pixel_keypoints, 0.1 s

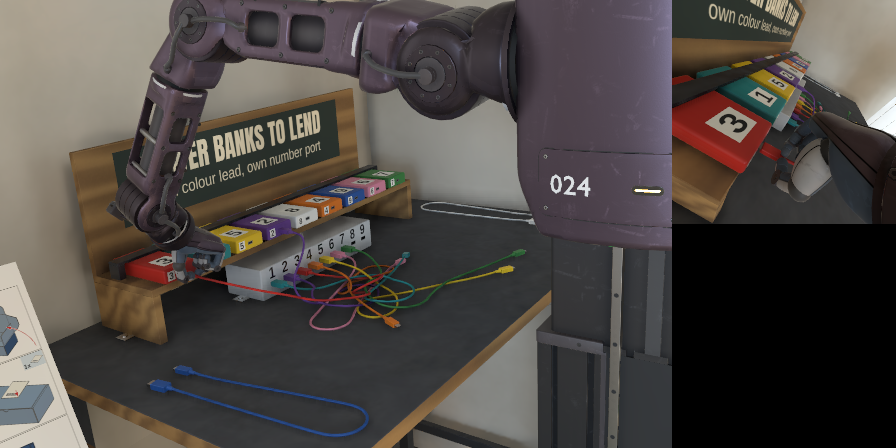R -219 86 1130, -8 86 50, 62 -34 71, 0, tips 14 31 90, 15 47 93, 5 38 53, -9 36 47, -18 35 43. Base. Camera 1322, -9 -95 -29

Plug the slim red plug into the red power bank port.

R354480502350583502360575502t502512493i504484489m500500500r500500500l501499501 B500500500
